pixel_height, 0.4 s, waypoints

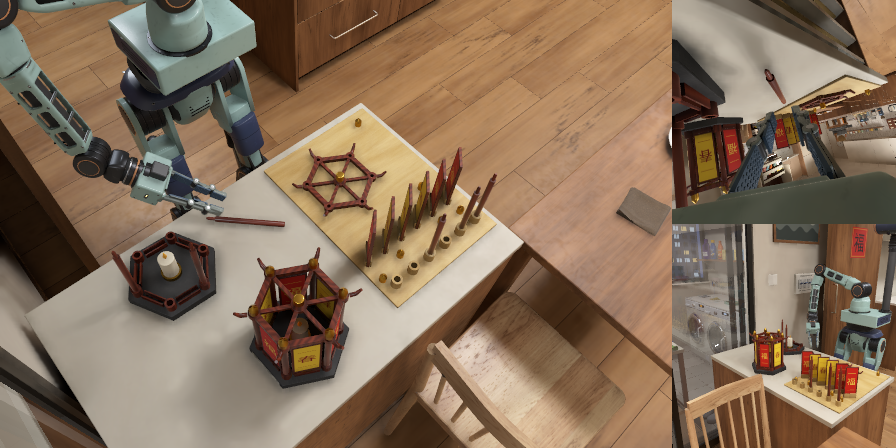R -236 1113 737, 87 49 -5, 7 -1 100, 30. Base. Camera 1190, 4 85 52, 100 -4 0

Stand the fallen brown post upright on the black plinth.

R214215021499500493500 B500500500
